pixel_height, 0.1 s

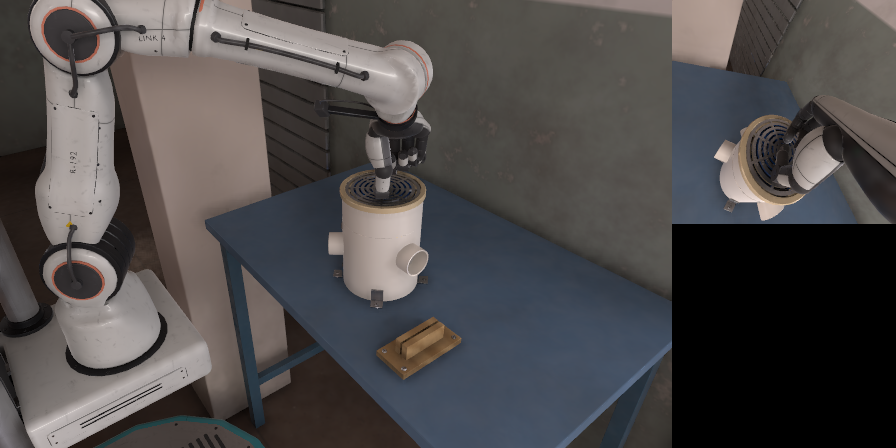R 79 454 857, 0 100 3, 14 -3 99, 6, tips 25 48 153, 25 88 155, 9 62 102, -14 57 91, -30 56 82. Base. Camera 664, -1 53 85, 100 2 0

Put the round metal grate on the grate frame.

R382187212500500500505t499491502i499507502m500500503r500500503l500500503 B500500500
